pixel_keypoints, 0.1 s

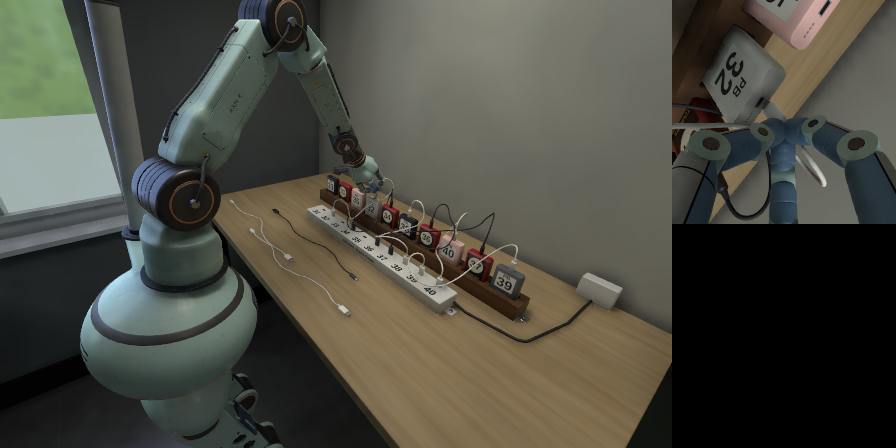R 132 -122 1092, 45 47 76, 58 -80 15, 0, tips 0 -7 146, 7 4 146, -7 3 146. Base. Camera 556, 3 -88 -48

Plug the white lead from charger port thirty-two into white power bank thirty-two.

R524414501t500505498i494496497m507497497 B500500500
